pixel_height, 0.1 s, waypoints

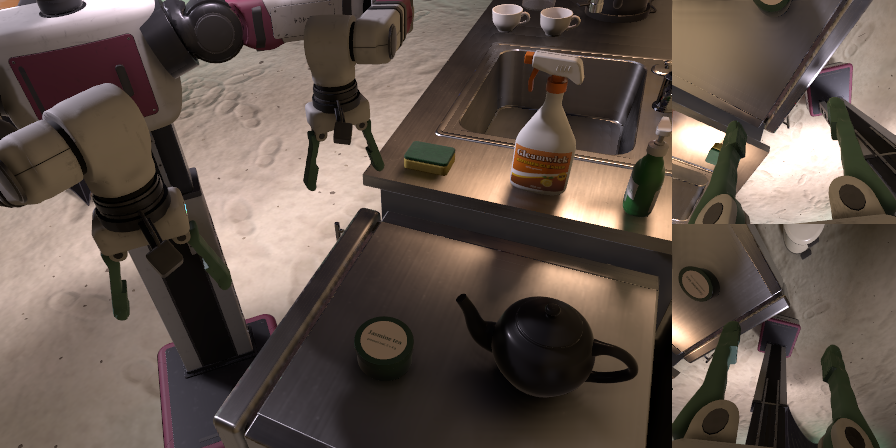R -227 430 400, 0 100 0, -95 0 -31, 100. L -34 490 689, 0 100 -3, -94 -1 -35, 100. Camera 725, -6 66 75, 100 10 0

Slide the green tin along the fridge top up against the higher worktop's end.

R171289295 L344182226491487501460
